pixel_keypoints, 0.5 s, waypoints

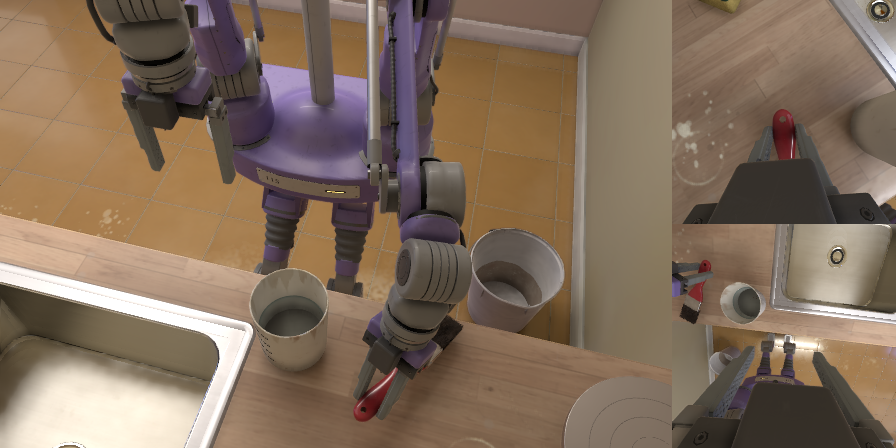R -172 -69 700, 0 60 80, -97 -18 14, 80. L 50 240 797, -25 78 57, -74 -53 41, 30. Camera 836, 0 -60 -80

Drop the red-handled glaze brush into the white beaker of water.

R333294500 L545508377480632302493648315
